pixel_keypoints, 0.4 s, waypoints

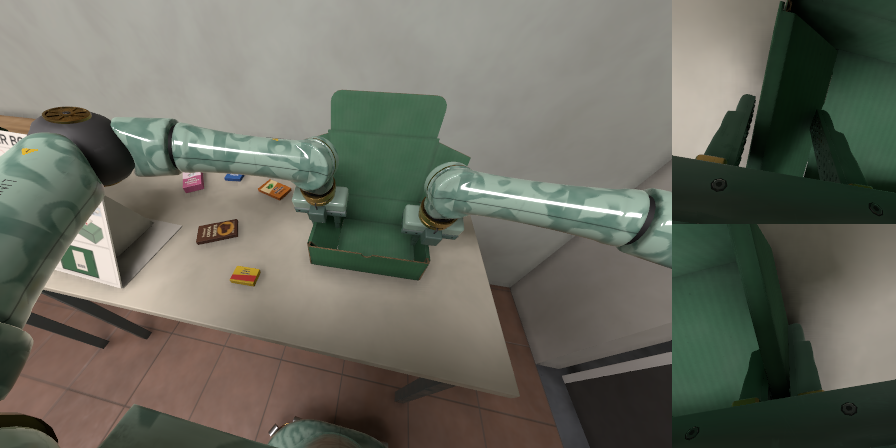R 201 40 549, 5 46 89, 99 12 -12, 9. L -24 -7 562, 8 46 89, 98 10 -14, 47. Base. Head 12 48. Camera 466, 0 -67 -74

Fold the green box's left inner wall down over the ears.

R597489508575524505584526506 L489467540498506542476499527 B500500500
